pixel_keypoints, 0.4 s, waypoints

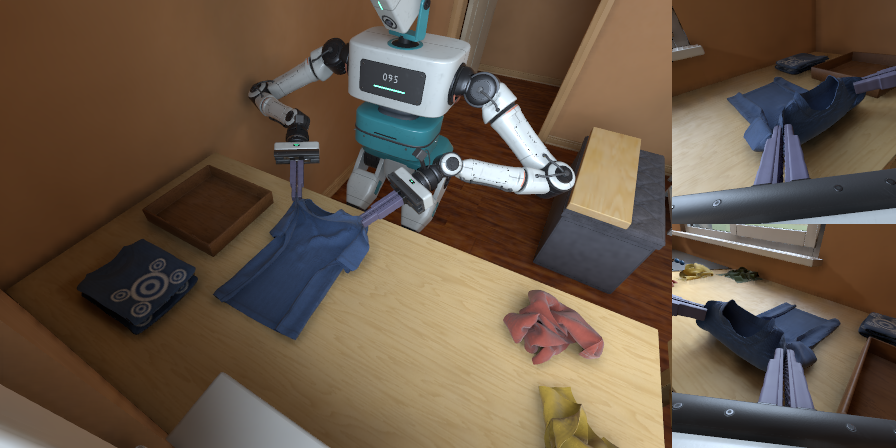R -108 -79 951, 4 91 -41, -100 3 -3, 4. L 74 -10 882, -83 55 -5, -46 -63 63, 4. Base. Camera 690, 0 -70 -71

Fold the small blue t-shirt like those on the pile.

R463409531466459523460459523 L568462533527491526534502522 B500500500
